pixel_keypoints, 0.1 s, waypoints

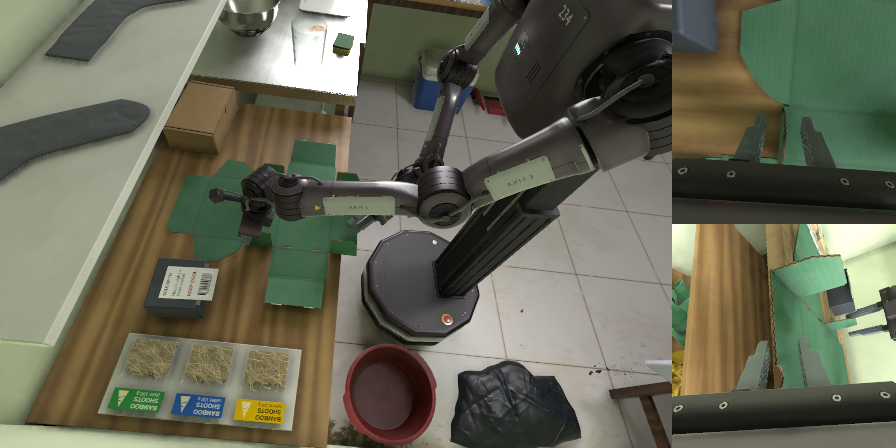R 50 8 970, -78 62 -8, -33 -53 -78, 30. L -224 23 862, -35 48 80, 7 -84 54, 36. Base. Camera 824, 10 -52 -85

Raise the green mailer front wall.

R548465500519509496514497503 L419475500414499498409524503 B500500500
